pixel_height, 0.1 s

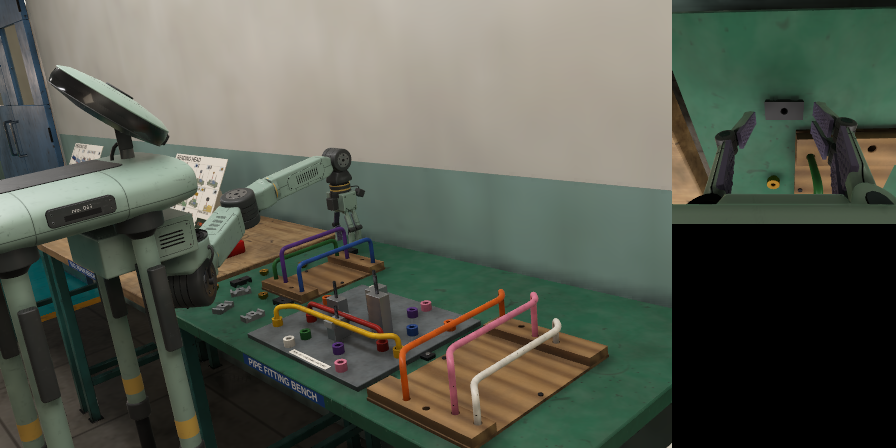R -48 608 2014, 0 100 0, 61 0 -79, 71. Base. Camera 652, -4 27 96, 99 13 0

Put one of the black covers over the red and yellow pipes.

R346237042500500500500 B500500500
